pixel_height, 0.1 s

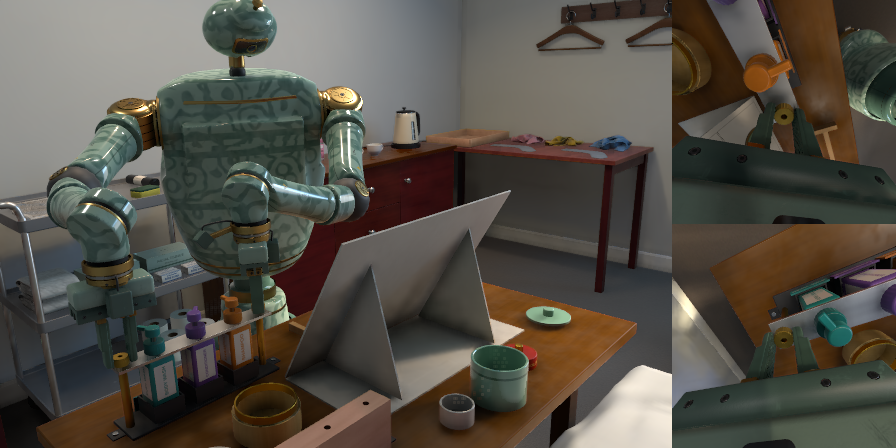R -338 408 787, -2 100 0, 80 2 60, 23. L -156 408 968, 1 100 1, -16 0 99, 23. Base. Camera 534, -1 27 96, 100 4 0

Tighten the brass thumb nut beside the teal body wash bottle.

R119354127499555500494 L258302125500500499495 B500500500
